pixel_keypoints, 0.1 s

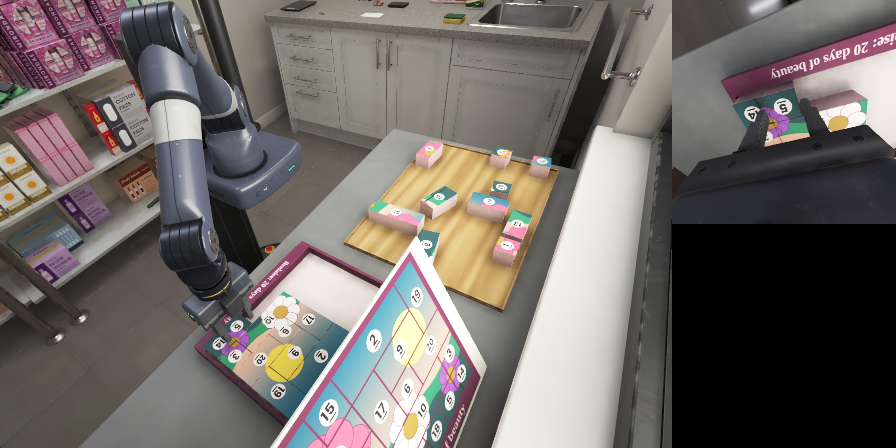R -192 193 687, 12 72 68, 59 -60 54, 48. Base. Camera 653, -10 -71 -69

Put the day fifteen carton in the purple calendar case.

R378588496386668493415623500 B500500500
